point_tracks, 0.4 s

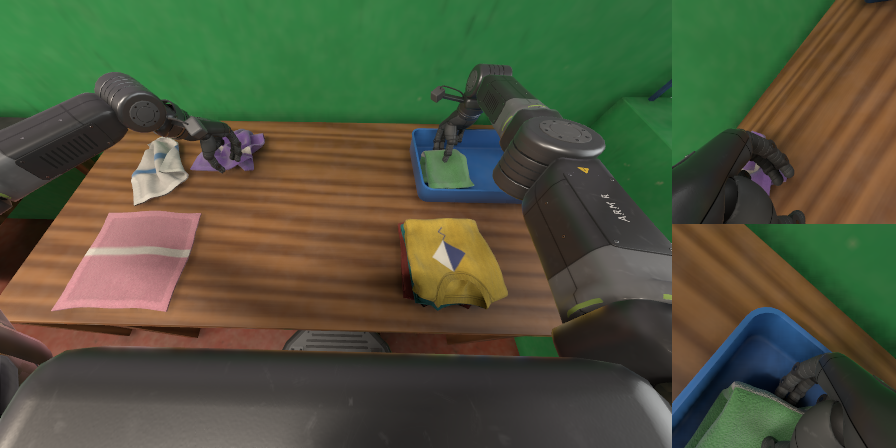R 328 -213 729, -1 84 54, 2 -54 84, 38, tips 15 21 125, 24 73 125, 6 73 125, -10 40 66, -21 39 60. L -271 -156 592, 0 57 82, -43 74 -52, 33, tips 15 -23 124, 23 -71 125, 6 -71 125, -10 -41 66, -21 -39 60. Base. Camera 565, 0 -50 -87
0: (452.2, 111.1, 0.665)
1: (444.9, 156.6, 0.705)
2: (438.1, 151.3, 0.753)
3: (0.015, 0.021, 0.125)
4: (0.024, 0.073, 0.125)
5: (0.006, 0.073, 0.125)
6: (-0.010, 0.040, 0.066)
7: (-0.021, 0.039, 0.060)
10: (205.4, 115.7, 0.494)
11: (219.5, 167.5, 0.579)
12: (233.7, 154.6, 0.606)
13: (0.015, -0.023, 0.124)
14: (0.023, -0.071, 0.125)
15: (0.006, -0.071, 0.125)
16: (-0.010, -0.041, 0.066)
17: (-0.021, -0.039, 0.060)
base: (0.000, 0.000, 0.000)

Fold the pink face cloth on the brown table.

0: (462.3, 96.0, 0.613)
1: (451.3, 145.5, 0.668)
2: (444.4, 138.1, 0.712)
5: (0.006, 0.074, 0.125)
7: (-0.021, 0.039, 0.059)
10: (205.7, 115.6, 0.493)
11: (219.7, 167.5, 0.578)
12: (234.1, 154.5, 0.606)
